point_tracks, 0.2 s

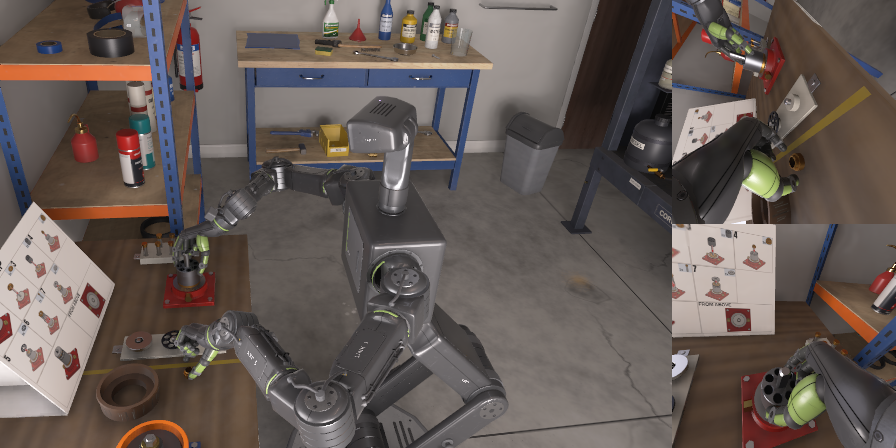R -388 110 1461, -24 96 14, -91 -27 31, 40, tips 16 9 125, 13 83 125, 6 45 63, -10 43 56, -22 42 51. L -327 316 1252, -52 81 26, 41 51 -75, 24, tips 15 -20 124, 15 -74 126, 7 -43 74, -10 -40 66, -21 -39 59. Base. Camera 992, 6 -84 -54
0: (196.3, 220.9, 1.444)
1: (196.6, 268.3, 1.452)
2: (177.6, 261.6, 1.470)
3: (0.016, 0.009, 0.125)
4: (0.013, 0.083, 0.125)
5: (0.006, 0.045, 0.063)
6: (-0.010, 0.043, 0.056)
7: (-0.022, 0.042, 0.051)
10: (214.1, 323.1, 1.220)
11: (191.4, 370.8, 1.235)
12: (187.2, 357.2, 1.268)
13: (0.015, -0.020, 0.124)
14: (0.015, -0.074, 0.126)
15: (0.007, -0.043, 0.074)
16: (-0.010, -0.040, 0.066)
17: (-0.021, -0.039, 0.059)
base: (0.000, 0.000, 0.000)

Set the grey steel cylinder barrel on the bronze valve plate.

0: (196.4, 221.0, 1.445)
1: (198.6, 269.0, 1.451)
2: (176.0, 261.1, 1.472)
3: (0.015, 0.001, 0.124)
4: (0.014, 0.092, 0.125)
5: (0.006, 0.043, 0.069)
6: (-0.010, 0.041, 0.060)
7: (-0.022, 0.041, 0.054)
10: (214.7, 327.3, 1.227)
11: (191.9, 374.6, 1.242)
12: (187.9, 360.9, 1.275)
14: (0.015, -0.074, 0.125)
15: (0.006, -0.043, 0.074)
17: (-0.021, -0.039, 0.060)
